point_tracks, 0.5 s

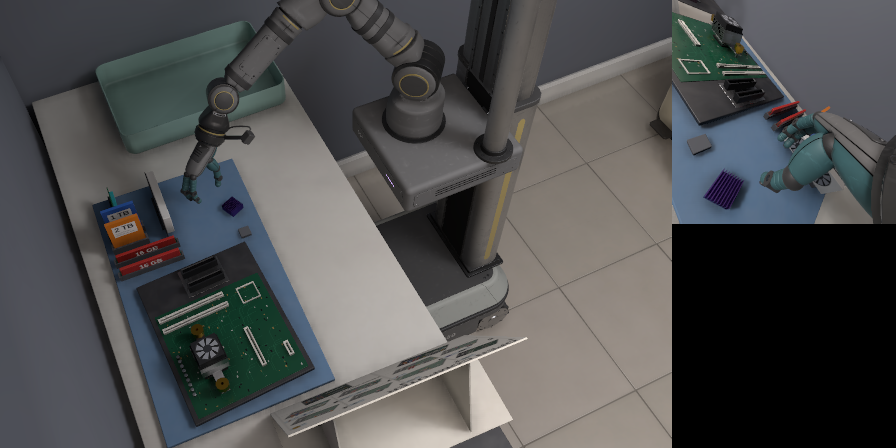R -281 -74 1660, 11 65 75, -72 57 -40, 46, tips 13 10 105, 20 69 105, 6 69 105. Base. Camera 1398, -2 -58 -81
0: (192.3, 149.0, 1.570)
1: (217.7, 180.8, 1.673)
2: (193.9, 197.6, 1.647)
3: (0.013, 0.010, 0.105)
4: (0.020, 0.069, 0.105)
5: (0.006, 0.069, 0.105)
base: (0.000, 0.000, 0.000)

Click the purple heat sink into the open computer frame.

0: (213.8, 156.4, 1.612)
1: (238.7, 186.4, 1.715)
2: (217.6, 204.9, 1.685)
3: (0.013, 0.009, 0.105)
4: (0.020, 0.070, 0.105)
